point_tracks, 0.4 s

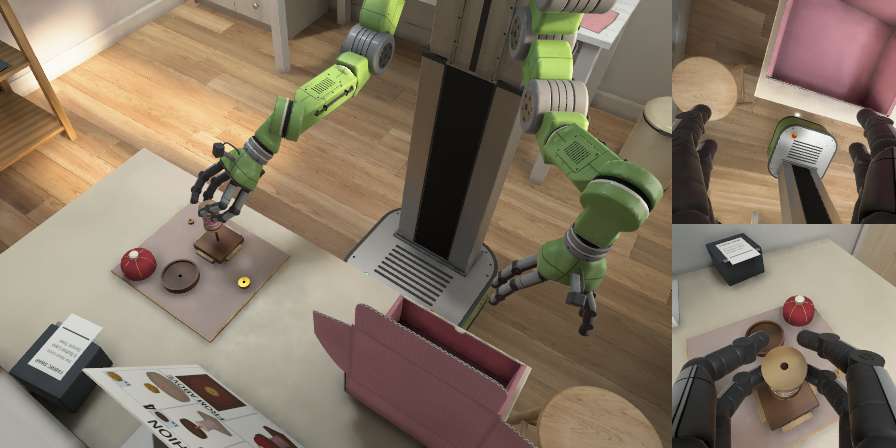R -271 -35 1099, -69 69 19, -52 -67 54, 23, tips 18 -20 146, 18 20 146, -18 22 147, -18 -22 147. L 336 134 866, -13 67 73, -94 -31 12, 126, tips 18 74 147, 18 -74 147, -18 -74 147, -18 74 147. Base. Camera 974, -1 -63 -78
0: (243.1, 165.2, 1.076)
1: (209.1, 213.1, 1.087)
2: (201.0, 199.6, 1.111)
3: (0.018, -0.020, 0.146)
4: (0.018, 0.020, 0.146)
5: (-0.018, 0.022, 0.147)
6: (-0.018, -0.022, 0.147)
10: (572.8, 258.6, 0.779)
11: (495.8, 289.7, 0.875)
12: (583.6, 319.1, 0.857)
13: (0.018, 0.074, 0.147)
14: (0.018, -0.074, 0.147)
15: (-0.018, -0.074, 0.147)
16: (-0.018, 0.074, 0.147)
base: (0.000, 0.000, 0.000)

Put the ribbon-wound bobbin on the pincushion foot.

0: (245.8, 177.5, 1.106)
1: (212.8, 224.1, 1.116)
2: (204.8, 210.6, 1.140)
4: (0.018, 0.019, 0.146)
5: (-0.018, 0.000, 0.139)
6: (-0.018, -0.001, 0.139)
10: (572.7, 258.6, 0.779)
11: (495.7, 289.8, 0.875)
12: (583.6, 319.1, 0.857)
